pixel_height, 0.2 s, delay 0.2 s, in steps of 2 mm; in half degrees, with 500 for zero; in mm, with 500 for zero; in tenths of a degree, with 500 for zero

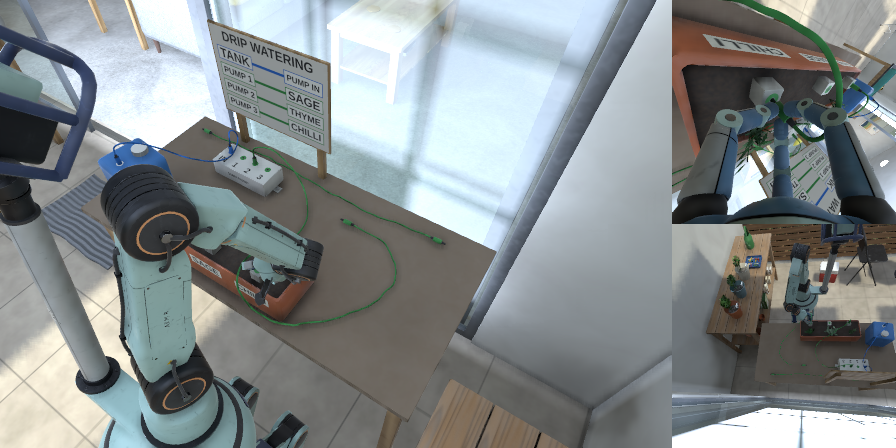R -190 911 623, -50 74 46, -51 -68 53, 10, tips 0 -16 147, 13 1 144, -11 2 143. Base. Camera 1855, 0 77 64, 100 0 0

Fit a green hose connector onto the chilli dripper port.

R258263470500500500490t500503499i483497491m516496490 B500500500
